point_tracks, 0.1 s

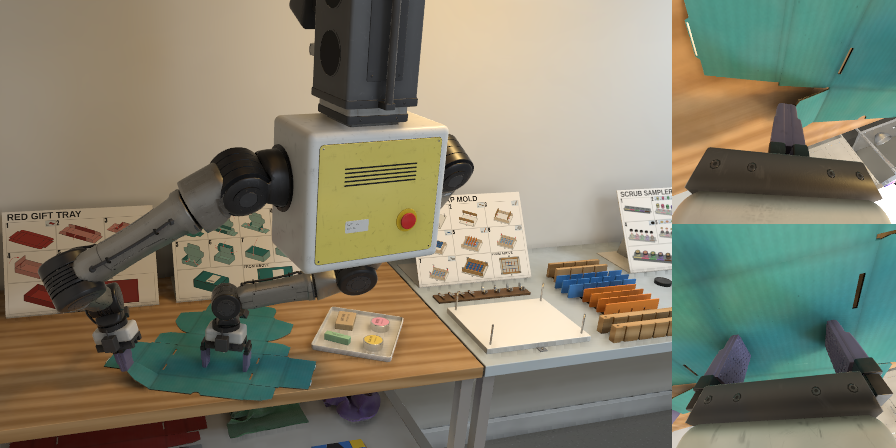R -280 353 1814, -5 94 34, 99 9 -10, 94. L -514 341 1740, 20 93 31, 97 -15 -18, 0. Base. Camera 985, 5 -94 -34
0: (225.1, 319.4, 1.773)
1: (203.6, 358.7, 1.820)
2: (247.1, 363.6, 1.809)
10: (110.4, 318.9, 1.702)
11: (129.0, 361.8, 1.738)
12: (121.5, 362.8, 1.741)
base: (0.000, 0.000, 0.000)

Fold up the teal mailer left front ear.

0: (225.8, 323.0, 1.776)
1: (204.2, 362.0, 1.823)
2: (247.6, 367.2, 1.812)
10: (110.2, 315.6, 1.699)
11: (135.4, 356.8, 1.729)
12: (128.2, 358.9, 1.734)
